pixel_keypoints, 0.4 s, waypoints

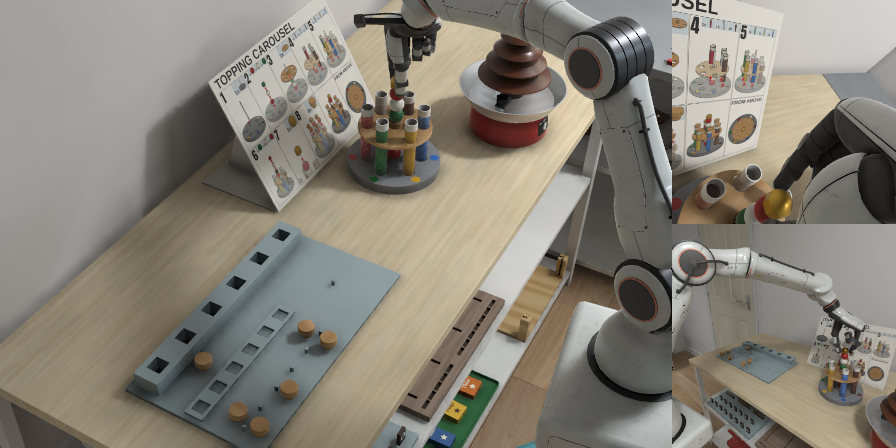R 124 -289 1971, 0 76 65, -8 -65 76, 16, tips 19 40 177, 24 92 179, 9 63 99, -14 59 88, -31 58 80. Base. Camera 1290, 0 -76 -66

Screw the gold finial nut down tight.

R563205500560289503559280497t483512499i516489499m500500500l500500500 B500500500
